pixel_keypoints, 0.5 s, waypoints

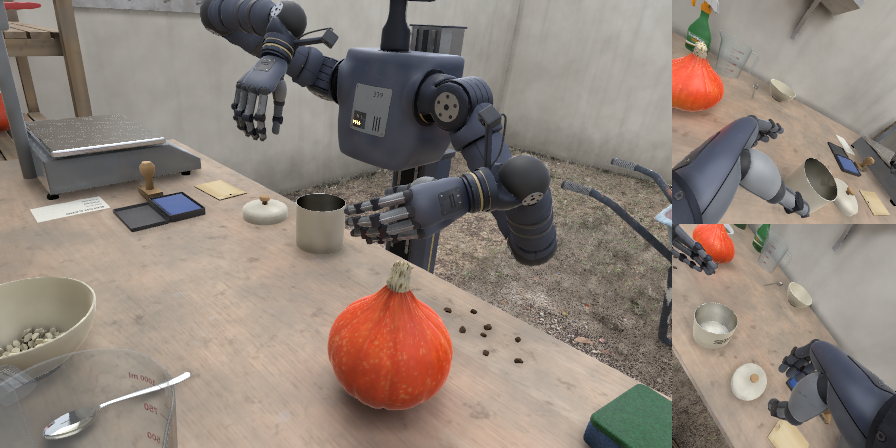R -132 -182 864, -5 91 42, -41 37 -84, 41, tips 15 19 125, 21 74 125, 4 75 126, -13 75 122, -28 77 109. L 58 -33 686, -79 6 61, 56 -32 76, 96, tips 15 12 123, 22 -106 124, 4 -106 125, -12 -107 121, -27 -101 104. Camera 365, 4 -91 -42

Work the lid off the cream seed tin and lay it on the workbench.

R430262500441355503422365497t500500500i500500500m500500500r500500500l500500500 L610454497554451497517484497t500500500i500500500m500500500r500500500l500497499
